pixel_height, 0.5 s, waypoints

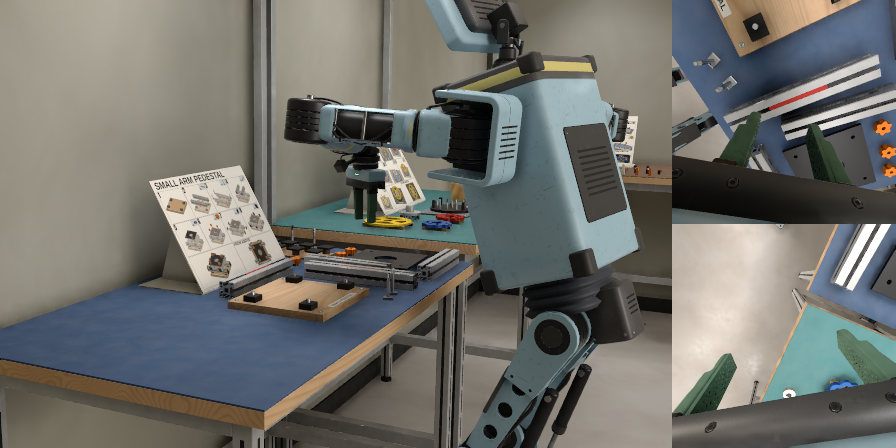R 454 312 2390, 0 100 0, -98 0 -18, 110. L 76 349 2079, 1 100 0, -49 0 87, 50. Base. Camera 525, 0 17 98, 100 -1 0

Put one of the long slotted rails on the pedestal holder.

R493186213500500500500 L355243101501594500500 B500499500
